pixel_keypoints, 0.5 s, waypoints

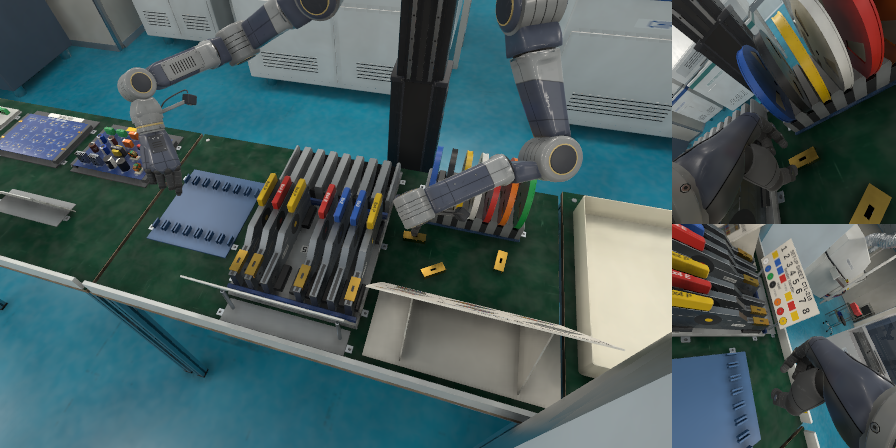R -392 -95 977, -9 65 75, 46 70 -55, 16, tips 15 25 124, 15 68 125, 6 43 74, -10 40 66, -21 39 59. L 204 1 1033, 6 59 80, -17 80 -57, 17, tips 15 -24 124, 16 -69 125, 6 -44 74, -10 -41 66, -22 -39 59. Base. Camera 1716, -7 -59 -80

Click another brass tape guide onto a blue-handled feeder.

R329383500339436498341447502t500500500i500499500m500500500r500500499l500500500 L581474546576523542578507541t500500500i500500500m500500500r500500500l500500500 B500500500
